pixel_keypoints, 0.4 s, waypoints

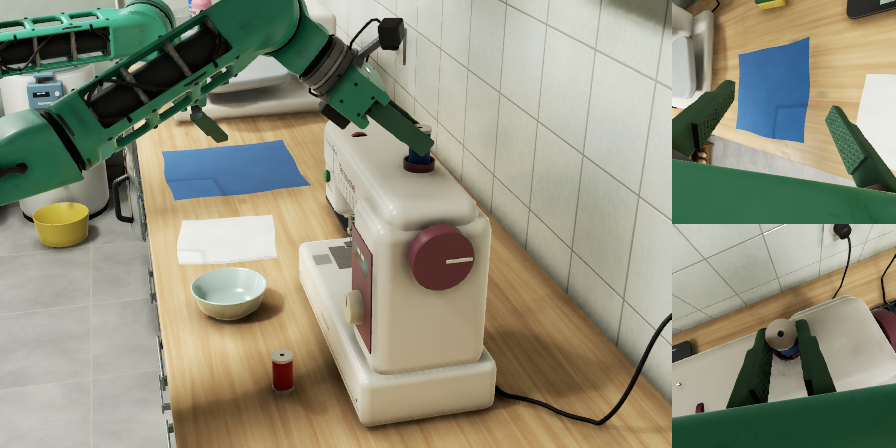R 106 -93 1086, 76 55 34, 9 42 -90, 26. L -200 -201 1593, 36 38 85, 4 91 -42, 104. Camera 689, 0 -90 -43

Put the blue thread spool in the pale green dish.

R487250491563335488568351495 L349271500
